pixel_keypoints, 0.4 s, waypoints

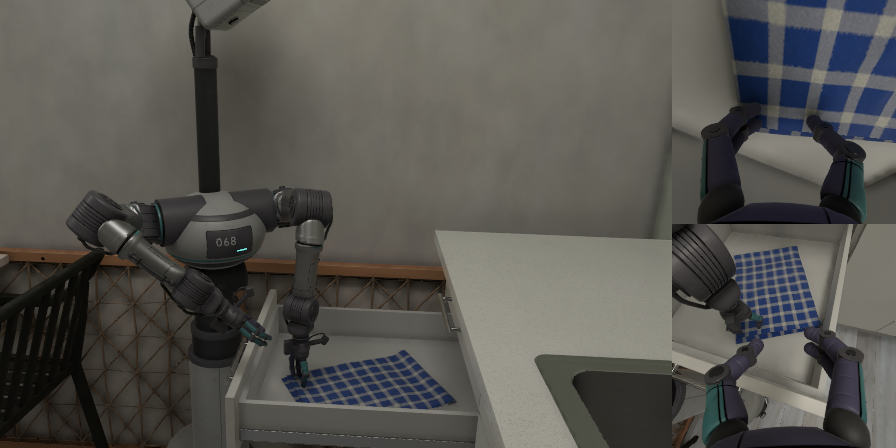R -147 221 1214, 72 57 40, 29 29 -91, 33, tips 0 -23 96, 8 22 97, -8 22 97. L -83 350 1381, -4 95 31, 39 30 -87, 37, tips 0 25 96, 8 -24 97, -8 -24 96. Camera 1382, 2 -96 -29

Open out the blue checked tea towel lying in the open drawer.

R379617500424653502429673498t500499500i500500500m500500500 L464661501467742499458720503t500500500i500500500m500500500
